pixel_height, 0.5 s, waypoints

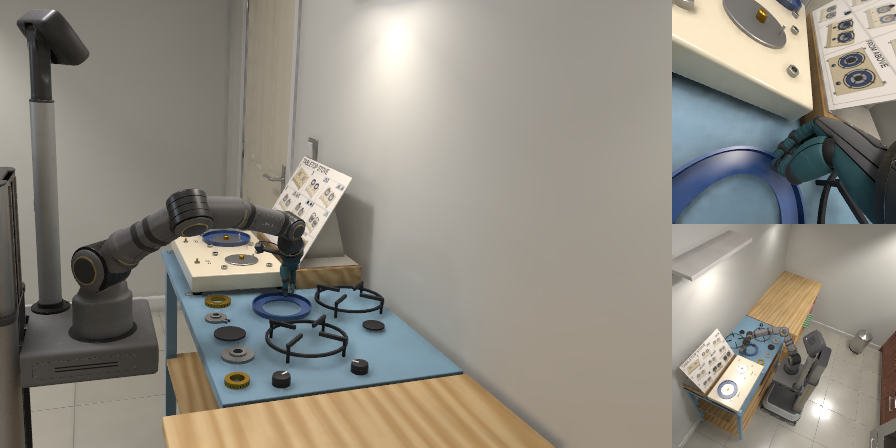R -95 585 1555, -3 98 -20, 14 20 97, 0, tips 13 35 103, 18 46 104, 3 46 103. Base. Camera 605, 2 24 97, 100 -7 0

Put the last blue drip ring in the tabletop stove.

R267253131497511500500t501514494i499491496m500497499
